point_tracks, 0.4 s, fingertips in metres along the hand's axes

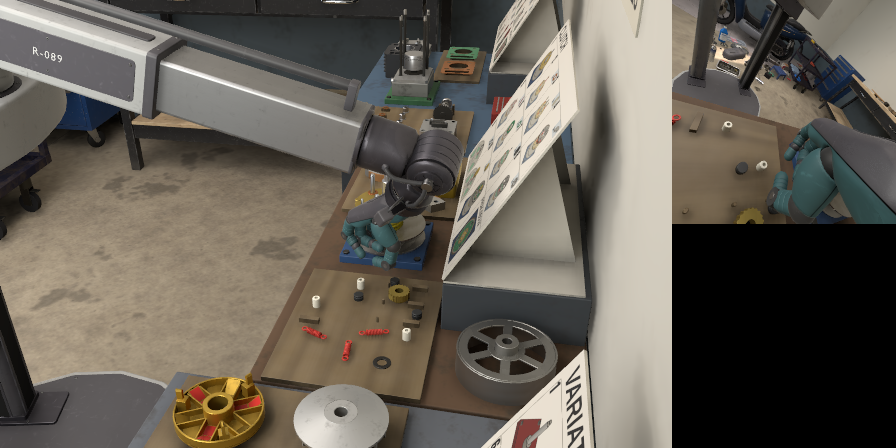R 54 61 1121, 5 87 50, -69 -33 64, 4, tips 18 31 104, 18 65 105, 7 36 87, -8 31 78, -18 32 70. Base. Camera 660, -4 -87 -50
0: (367.7, 194.0, 1.062)
1: (375.5, 265.1, 1.113)
2: (364.3, 259.5, 1.129)
3 thumb: (0.018, 0.031, 0.104)
4 index: (0.018, 0.065, 0.105)
5 middle: (0.007, 0.036, 0.087)
6 ring: (-0.008, 0.031, 0.078)
7 little: (-0.018, 0.032, 0.070)
base: (0.000, 0.000, 0.000)

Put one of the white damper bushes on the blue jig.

0: (362.4, 201.0, 1.065)
1: (370.4, 271.5, 1.116)
2: (359.2, 266.1, 1.131)
6 ring: (-0.008, 0.031, 0.077)
